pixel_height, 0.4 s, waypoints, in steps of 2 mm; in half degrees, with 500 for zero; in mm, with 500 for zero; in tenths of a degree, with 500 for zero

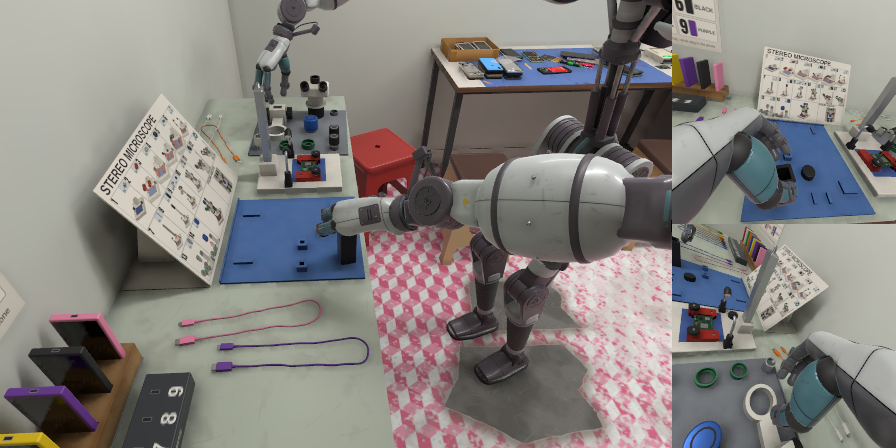R -198 532 1265, 0 100 0, -65 0 -76, 43, tips 21 26 153, 34 90 155, 9 89 155. L 21 559 660, -14 74 65, 98 0 22, 46, tips 21 -25 153, 34 -91 155, 9 -92 155. Base. Camera 1478, 0 65 76, 100 1 0

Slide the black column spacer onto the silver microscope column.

R275093473t500500500i500500499m500501499 L346234440500500500501t500500500 B500500500
